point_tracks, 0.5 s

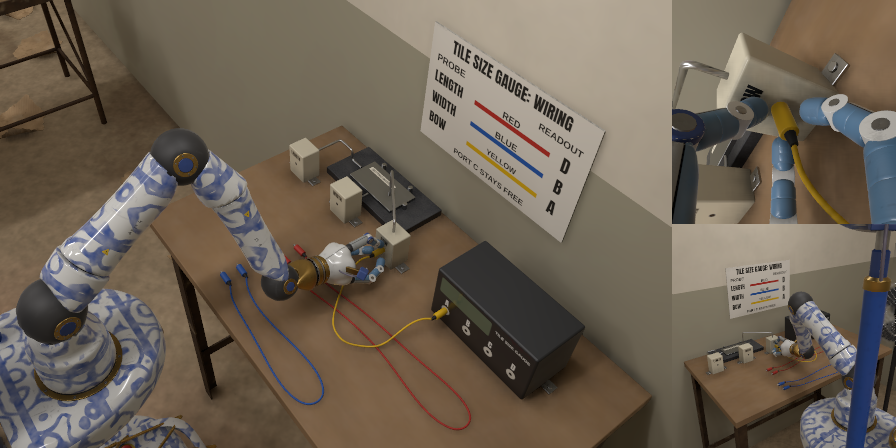R 85 62 1469, 77 -20 60, -26 77 59, 26, tips 0 -21 146, 18 11 146, -18 10 146. Base. Camera 1166, 1 -68 -73
0: (331.3, 264.8, 1.396)
1: (377.5, 243.6, 1.455)
2: (371.2, 259.5, 1.482)
3: (0.000, -0.021, 0.146)
4: (0.018, 0.011, 0.146)
5: (-0.018, 0.010, 0.146)
base: (0.000, 0.000, 0.000)

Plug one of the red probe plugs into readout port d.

0: (320.5, 266.1, 1.376)
1: (367.4, 246.5, 1.438)
2: (360.2, 263.1, 1.465)
3: (0.000, -0.022, 0.146)
5: (-0.019, 0.011, 0.147)
